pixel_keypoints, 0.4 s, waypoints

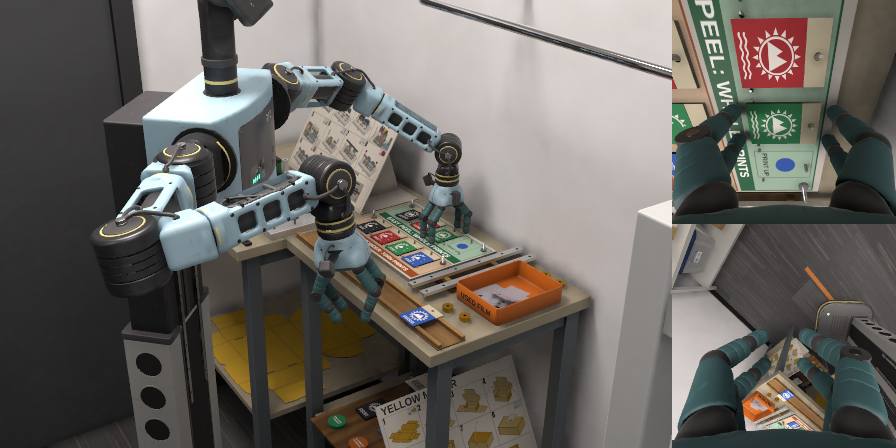R 27 133 1390, 19 90 39, -95 7 29, 30, tips 19 -23 131, 19 23 131, -19 23 131, -19 -23 131. L 277 18 2239, 2 90 44, 87 -23 44, 89, tips 19 52 131, 19 -53 131, -19 -53 131, -19 53 131. Base. Camera 1018, -2 -90 -44

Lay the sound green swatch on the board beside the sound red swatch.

R502523500533623500500625501t500500500i500501501m500500500r500499499 L609433496622492495593505498t500492501i500511501m500510501r500490501 B500500500
